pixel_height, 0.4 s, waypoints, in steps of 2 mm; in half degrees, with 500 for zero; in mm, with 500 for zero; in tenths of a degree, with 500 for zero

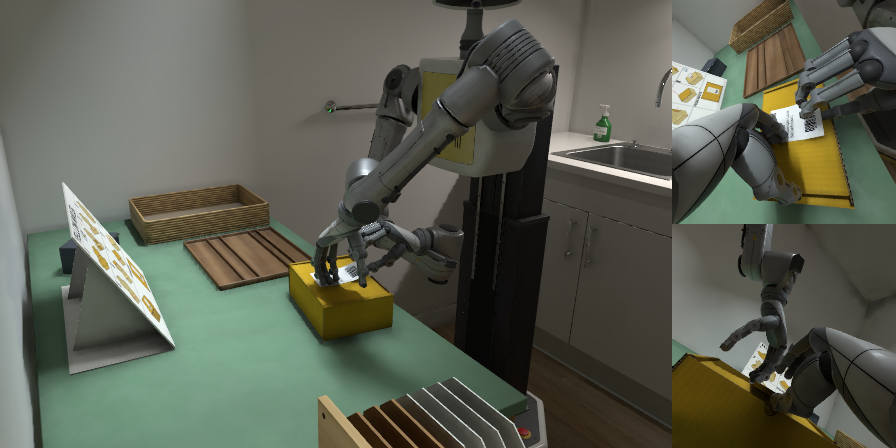R 55 485 1158, -81 49 -32, -46 -87 -18, 30, tips 14 25 134, 25 70 136, 7 71 135, -11 71 131. L 23 493 1078, 17 97 -15, 71 -22 -66, 74, tips 11 -5 134, 26 -96 136, 6 -96 136, -11 -98 131. Base. Camera 1396, 0 33 95, 100 0 0

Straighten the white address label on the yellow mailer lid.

R364258455500500499497t501504500i500500500m501500500r500500500 L347280449498500499504t500500500i498496499m500497500r500500500 B500500500
